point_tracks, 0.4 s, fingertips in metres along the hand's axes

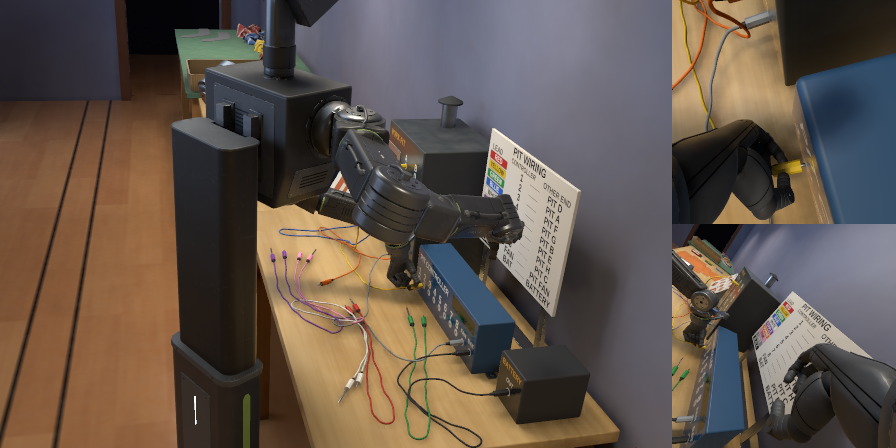R 325 51 1478, 7 73 68, 36 -66 66, 13, tips 14 21 91, 14 58 92, 6 37 62, -8 34 56, -18 33 50. L 213 174 1935, 53 83 -14, 39 -39 -83, 1, tips 10 -29 90, 15 -47 92, 5 -38 53, -9 -36 46, -19 -36 42. Base. Camera 994, 5 -91 -42
0: (500.0, 204.1, 1.396)
1: (493.3, 253.7, 1.467)
2: (496.9, 242.6, 1.489)
3 thumb: (0.014, 0.021, 0.091)
4 index: (0.014, 0.058, 0.092)
5 middle: (0.006, 0.037, 0.062)
6 ring: (-0.008, 0.034, 0.056)
7 little: (-0.018, 0.033, 0.050)
10: (390.7, 250.4, 1.952)
11: (417.2, 287.1, 1.926)
12: (413.4, 289.6, 1.944)
13 thumb: (0.010, -0.029, 0.090)
14 index: (0.015, -0.047, 0.092)
15 middle: (0.005, -0.038, 0.053)
16 ring: (-0.009, -0.036, 0.046)
17 little: (-0.019, -0.036, 0.042)
base: (0.000, 0.000, 0.000)

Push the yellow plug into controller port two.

0: (500.1, 204.1, 1.396)
1: (493.4, 253.7, 1.467)
2: (497.0, 242.5, 1.489)
3 thumb: (0.014, 0.022, 0.091)
4 index: (0.014, 0.057, 0.092)
10: (389.7, 254.5, 1.975)
11: (418.8, 286.3, 1.926)
12: (415.6, 290.5, 1.940)
13 thumb: (0.016, -0.046, 0.080)
14 index: (0.019, -0.030, 0.080)
17 little: (-0.018, -0.036, 0.042)
